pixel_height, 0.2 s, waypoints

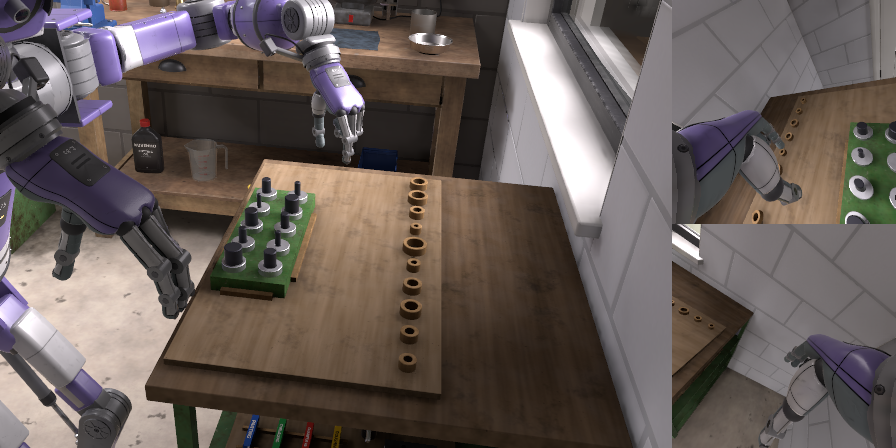R -178 365 498, 0 100 0, 97 0 -22, 96, tips 15 -12 123, 21 106 124, 4 106 125, -13 107 122. L 17 486 1064, 0 100 0, -61 0 79, 40, tips 15 -10 124, 15 -85 125, 6 -44 74, -10 -40 66. Base. Camera 690, 2 51 86, 100 -4 0

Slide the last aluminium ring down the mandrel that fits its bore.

done
